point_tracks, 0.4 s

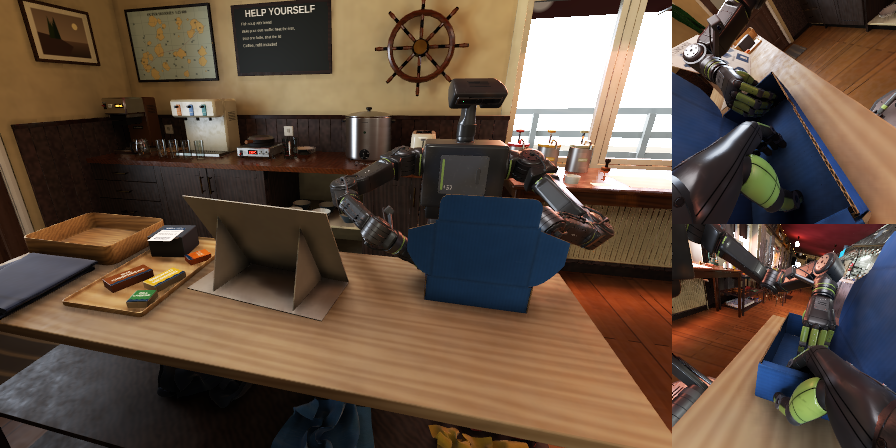R 269 132 1007, 32 68 66, 92 -8 -37, 5, tips 16 37 122, 22 55 124, 4 58 122, -12 63 121, -27 71 109. L 419 168 946, 1 94 35, 97 7 -24, 69, tips 14 -7 125, 20 -88 125, 3 -94 124, -12 -90 122, -28 -92 108. Base. Camera 518, -1 -93 -36
0: (420.0, 241.6, 0.927)
1: (422.3, 268.0, 1.011)
2: (430.9, 267.8, 1.002)
3: (0.016, 0.037, 0.122)
4: (0.022, 0.055, 0.124)
5: (0.004, 0.058, 0.122)
6: (-0.012, 0.063, 0.121)
7: (-0.027, 0.071, 0.109)
10: (493.3, 243.9, 0.905)
11: (504.6, 285.7, 0.935)
12: (469.7, 281.9, 0.957)
13: (0.014, -0.007, 0.125)
14: (0.020, -0.088, 0.125)
15: (0.003, -0.094, 0.124)
16: (-0.012, -0.090, 0.122)
17: (-0.028, -0.092, 0.108)
base: (0.000, 0.000, 0.000)

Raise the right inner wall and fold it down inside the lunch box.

0: (417.2, 252.0, 0.930)
1: (422.1, 273.4, 1.020)
2: (429.0, 273.6, 1.011)
3: (0.018, 0.059, 0.112)
4: (0.020, 0.044, 0.119)
5: (0.004, 0.059, 0.122)
6: (-0.012, 0.060, 0.120)
7: (-0.027, 0.069, 0.109)
10: (491.9, 248.8, 0.910)
11: (504.9, 289.6, 0.940)
12: (470.1, 286.6, 0.963)
13: (0.015, -0.005, 0.125)
14: (0.021, -0.088, 0.126)
15: (0.004, -0.091, 0.125)
17: (-0.027, -0.092, 0.108)
